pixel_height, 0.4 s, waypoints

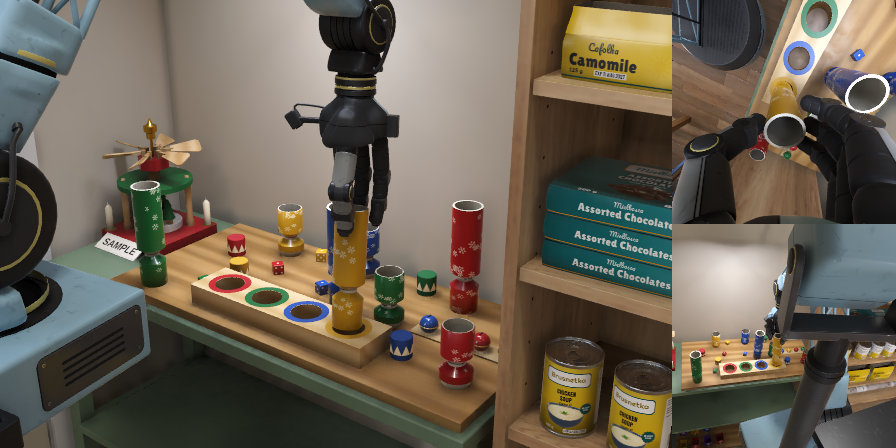R 17 486 1230, -4 99 -11, 27 11 96, 45, tips 0 -35 176, 30 29 178, 0 34 179, -30 29 178. Camera 717, 0 38 93, 100 1 0

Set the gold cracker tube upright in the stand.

R350222219504500498485t500506498i500500500m500494499r500500500
